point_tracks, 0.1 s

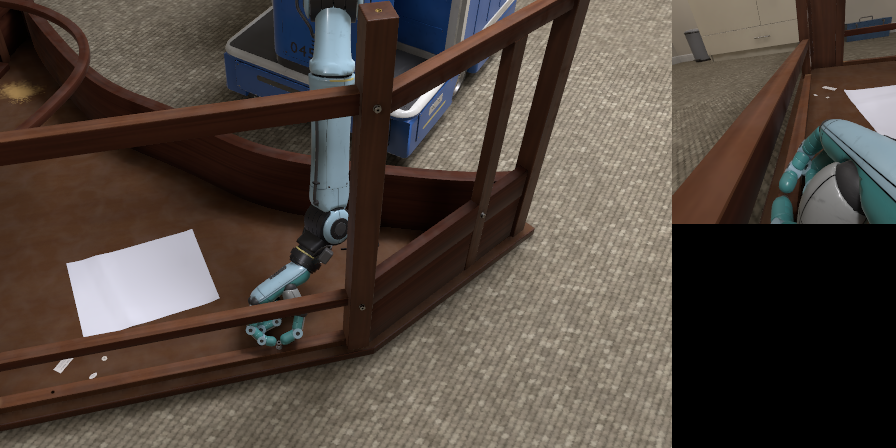R -114 236 1481, 8 99 8, -99 9 -12, 1, tips 20 41 129, 22 66 130, 8 54 74, -12 50 67, -26 50 60. Camera 1287, 2 -69 -72
0: (270.9, 283.7, 1.471)
1: (281.9, 344.1, 1.482)
2: (271.0, 345.3, 1.480)
3: (0.020, 0.041, 0.129)
4: (0.022, 0.066, 0.130)
5: (0.008, 0.054, 0.074)
6: (-0.012, 0.050, 0.067)
7: (-0.026, 0.050, 0.060)

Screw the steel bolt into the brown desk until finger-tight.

0: (260.2, 285.5, 1.468)
1: (283.0, 341.9, 1.486)
2: (271.3, 346.1, 1.479)
3: (0.020, 0.038, 0.129)
4: (0.021, 0.069, 0.130)
6: (-0.012, 0.051, 0.066)
7: (-0.025, 0.049, 0.061)
